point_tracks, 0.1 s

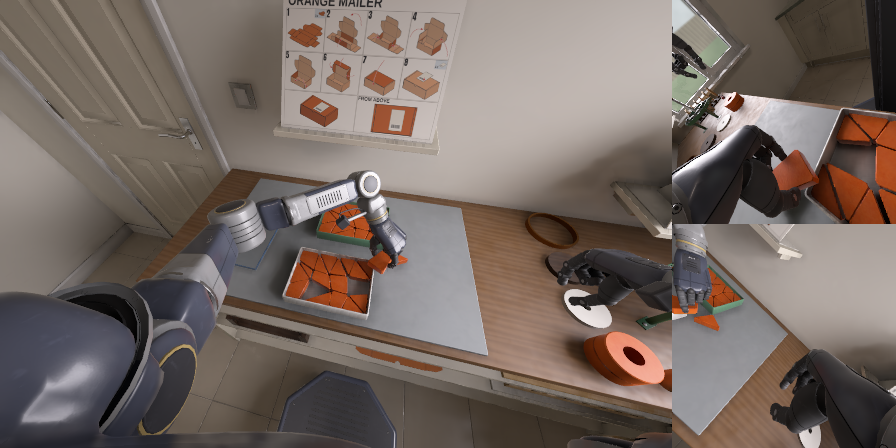R 445 124 426, 0 64 77, 5 -77 64, 12, tips 15 27 125, 15 65 125, 7 44 74, -10 40 66, -22 39 60. L 138 103 655, 1 64 77, -71 -54 45, 26, tips 16 -17 124, 15 -71 125, 7 -44 63, -10 -43 56, -22 -42 51. Base. Head 13 50. Camera 669, 0 -64 -77
0: (634.5, 255.0, 0.333)
1: (574.7, 296.7, 0.415)
2: (564.3, 280.7, 0.436)
3: (0.015, 0.027, 0.125)
4: (0.015, 0.065, 0.125)
5: (0.007, 0.044, 0.074)
6: (-0.010, 0.040, 0.066)
7: (-0.022, 0.039, 0.060)
10: (389.5, 233.6, 0.563)
11: (375.9, 253.5, 0.666)
12: (388.5, 263.2, 0.645)
13: (0.016, -0.017, 0.124)
14: (0.015, -0.071, 0.125)
15: (0.007, -0.044, 0.063)
16: (-0.010, -0.043, 0.056)
17: (-0.022, -0.042, 0.051)
base: (0.000, 0.000, 0.000)
head: (0.227, 0.872)

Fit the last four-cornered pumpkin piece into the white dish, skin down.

0: (634.7, 255.0, 0.333)
1: (574.8, 296.7, 0.415)
2: (564.5, 280.7, 0.436)
3: (0.015, 0.028, 0.125)
5: (0.007, 0.044, 0.075)
10: (385.1, 237.0, 0.556)
11: (374.5, 257.9, 0.656)
12: (381.8, 265.5, 0.640)
13: (0.017, -0.029, 0.122)
14: (0.017, -0.059, 0.123)
16: (-0.011, -0.042, 0.057)
17: (-0.021, -0.042, 0.051)
base: (0.000, 0.000, -0.001)
